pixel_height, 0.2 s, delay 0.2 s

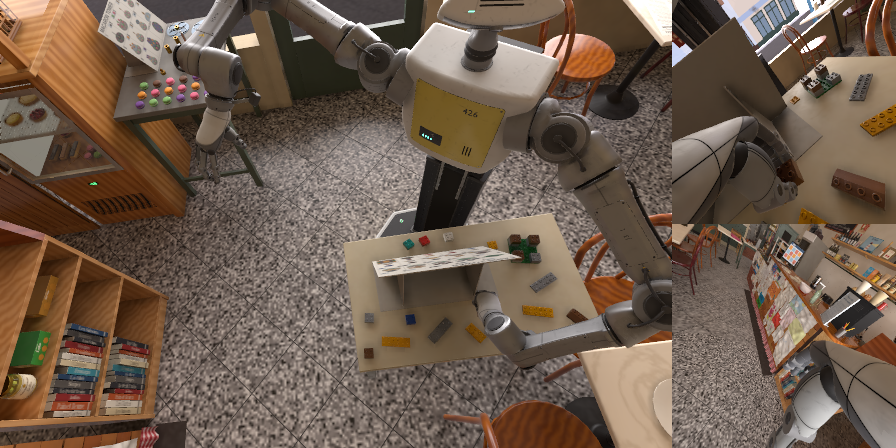R -361 712 570, 0 100 0, -58 0 -82, 104, tips 9 -10 133, 25 112 135, 6 113 135, -11 113 131. L 353 1186 269, 0 100 -1, -4 -1 -100, 26, tips 15 -30 134, 26 -72 135, 6 -72 135, -11 -46 60. Base. Camera 1268, -10 88 46, 99 11 0

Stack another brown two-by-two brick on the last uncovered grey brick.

R229161556500500500500m500500500 L514307085500501500485t503469488i498516495m500515494r500501500 B500500500
